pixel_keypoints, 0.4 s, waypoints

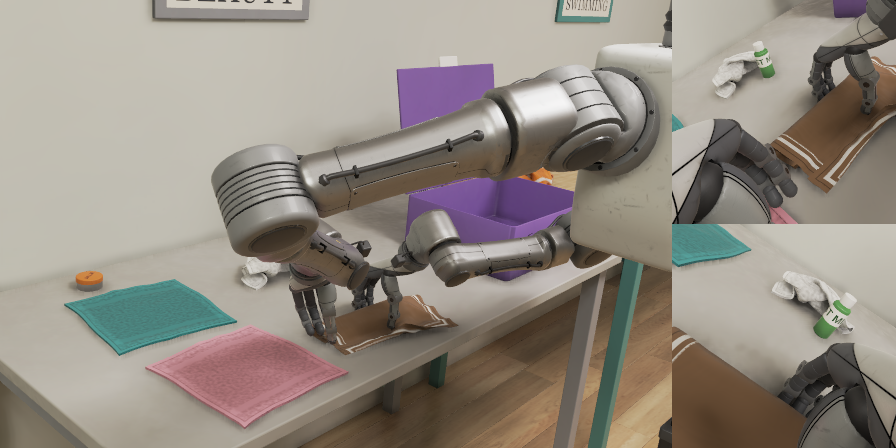R 80 185 1550, -11 96 27, -66 -28 70, 67, tips 12 9 134, 25 92 135, 6 93 135, -12 92 132. L -14 187 1345, 22 93 29, 29 22 -93, 32, tips 15 -26 134, 25 -75 135, 7 -75 135, -11 -75 131. Base. Camera 667, 7 -95 -31

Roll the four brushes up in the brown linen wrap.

R546551499548642507530628491t502525497i499485499m500488499r500490500 L476564500495665498487648502t500500500i500501500r500500500 B500500500
